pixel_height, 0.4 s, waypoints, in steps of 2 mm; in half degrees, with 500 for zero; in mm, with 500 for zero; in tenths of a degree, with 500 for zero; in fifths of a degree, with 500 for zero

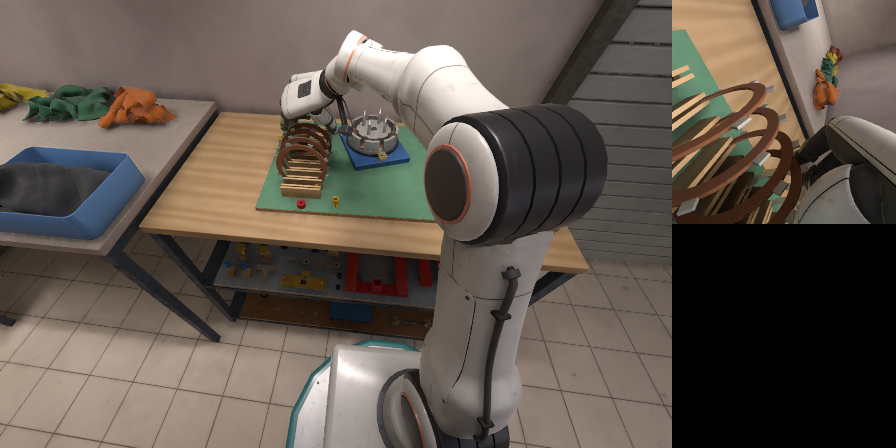R -79 436 701, 5 83 56, -100 0 9, 88, tips 22 -7 177, 21 140 179, 9 64 89, -14 61 80, -31 59 72. Base. Head 5 52. Camera 1313, 0 78 62, 100 0 0

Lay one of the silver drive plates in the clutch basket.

R308120450500500500485t500517502i501484503m500500500r500500500l501500500 B500500500
